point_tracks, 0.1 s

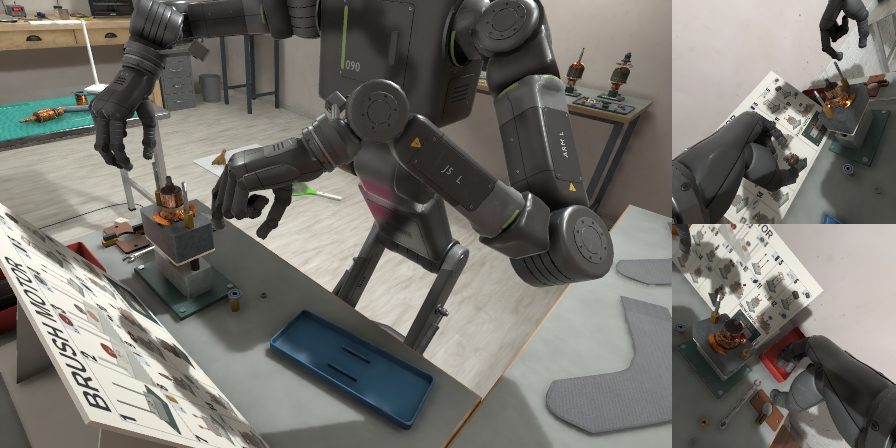R -339 -114 688, -7 85 52, -41 45 -79, 35, tips 15 22 125, 24 72 125, 6 72 126, -10 40 66, -21 39 60. L -123 1 532, -36 83 43, 91 22 35, 25, tips 15 -19 124, 15 -75 126, 6 -43 74, -10 -40 66, -21 -39 60. Base. Camera 1303, 6 -85 -52
0: (119.7, 82.7, 0.626)
1: (147.1, 150.8, 0.710)
2: (121.1, 161.1, 0.666)
3: (0.015, 0.022, 0.125)
4: (0.024, 0.072, 0.125)
5: (0.006, 0.072, 0.126)
6: (-0.010, 0.040, 0.066)
7: (-0.021, 0.039, 0.060)
10: (267.8, 139.4, 0.480)
11: (258.1, 227.1, 0.539)
12: (224.1, 219.7, 0.524)
13: (0.015, -0.019, 0.124)
14: (0.015, -0.075, 0.126)
15: (0.006, -0.043, 0.074)
16: (-0.010, -0.040, 0.066)
17: (-0.021, -0.039, 0.060)
base: (0.000, 0.000, 0.000)

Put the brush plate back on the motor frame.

0: (117.8, 105.4, 0.665)
1: (145.3, 167.9, 0.748)
2: (118.0, 177.7, 0.707)
5: (0.006, 0.072, 0.125)
6: (-0.010, 0.040, 0.067)
10: (267.7, 139.5, 0.480)
11: (258.2, 227.2, 0.539)
12: (223.9, 219.8, 0.524)
15: (0.006, -0.043, 0.075)
16: (-0.010, -0.041, 0.066)
